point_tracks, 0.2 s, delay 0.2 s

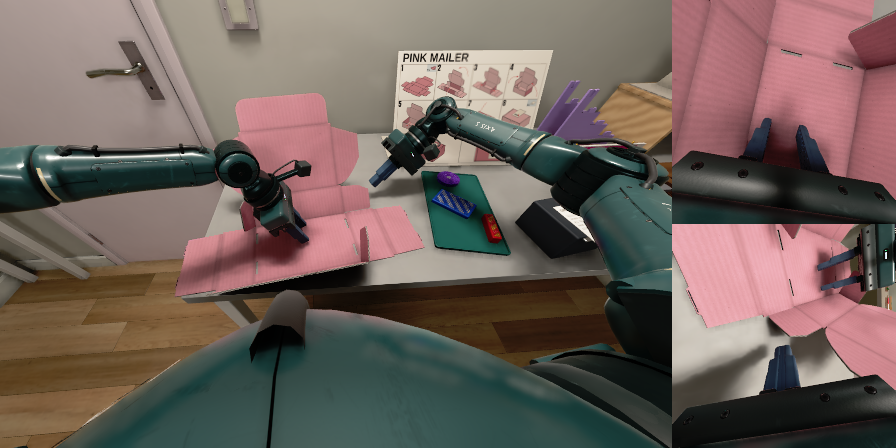R 102 -112 584, -68 64 36, -69 -38 -62, 0. L -79 15 515, 39 53 75, 21 74 -63, 36. Base. Head -10 49. Camera 418, 0 -65 -76
0: (410.9, 144.7, 0.541)
1: (376.3, 181.9, 0.590)
2: (371.8, 178.1, 0.578)
10: (268.9, 197.1, 0.425)
11: (302.1, 239.0, 0.498)
12: (299.3, 220.5, 0.533)
base: (0.000, 0.000, 0.000)
head: (-0.182, 0.862)

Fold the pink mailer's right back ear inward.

0: (404.4, 153.9, 0.500)
1: (368.5, 190.9, 0.565)
2: (363.1, 187.6, 0.552)
10: (271.0, 202.3, 0.435)
11: (302.7, 243.2, 0.507)
12: (300.0, 224.7, 0.543)
